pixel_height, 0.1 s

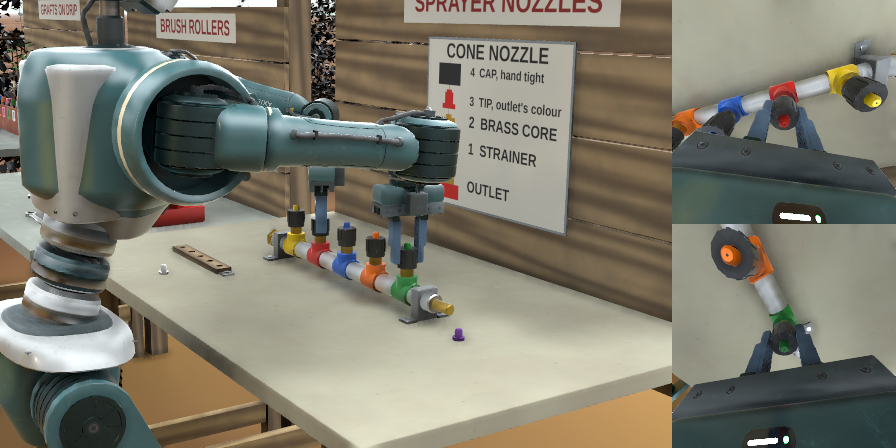R 121 402 1607, 0 100 0, 95 0 32, 31. L -28 402 1848, 0 100 0, -5 0 100, 32. Base. Camera 499, 0 21 98, 100 0 0

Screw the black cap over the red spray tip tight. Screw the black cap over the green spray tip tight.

R407255097500500500512 L320224097500500500511 B500500500
